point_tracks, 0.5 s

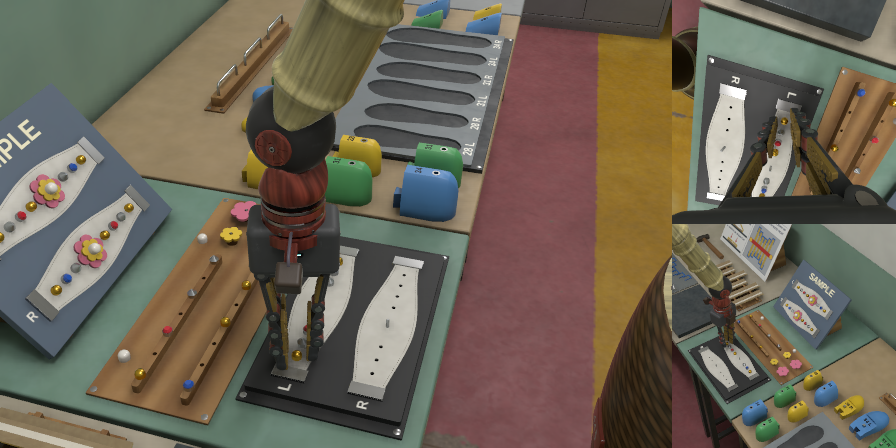R -44 137 823, -1 81 59, -100 1 -3, 21. Camera 651, 0 -79 -62
0: (293.9, 261.0, 0.753)
1: (313.9, 342.4, 0.824)
2: (278.3, 342.9, 0.822)

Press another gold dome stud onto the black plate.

0: (287.0, 238.9, 0.739)
1: (308.0, 323.6, 0.811)
2: (271.8, 324.1, 0.809)
